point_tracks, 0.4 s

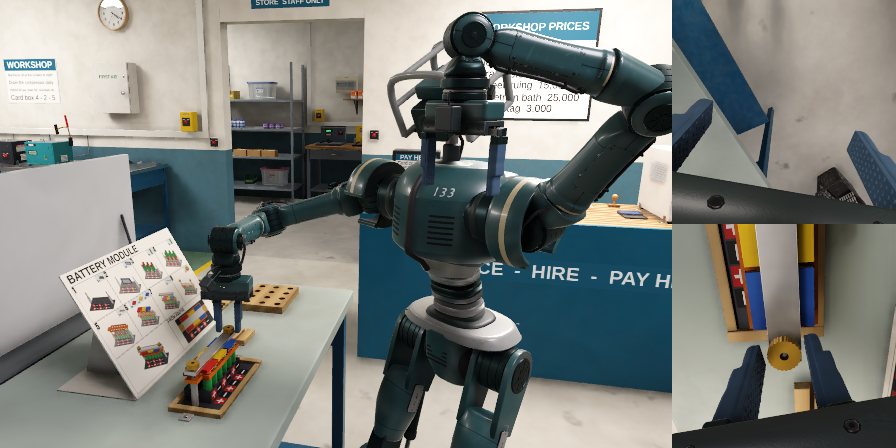R -250 239 1174, -1 97 22, -100 -3 6, 33. L 187 -64 766, -1 97 23, 63 19 -76, 110. Base. Camera 610, 1 -97 -23
0: (225.8, 276.5, 1.147)
1: (238.8, 325.9, 1.172)
2: (216.4, 325.0, 1.175)
10: (462.9, 100.0, 0.738)
11: (494.7, 186.8, 0.717)
12: (425.1, 176.2, 0.816)
base: (0.000, 0.000, 0.000)

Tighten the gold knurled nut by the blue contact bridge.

0: (225.5, 276.6, 1.147)
1: (236.1, 321.8, 1.194)
2: (218.5, 329.3, 1.153)
10: (462.9, 100.1, 0.738)
11: (494.7, 186.9, 0.717)
12: (425.1, 176.3, 0.815)
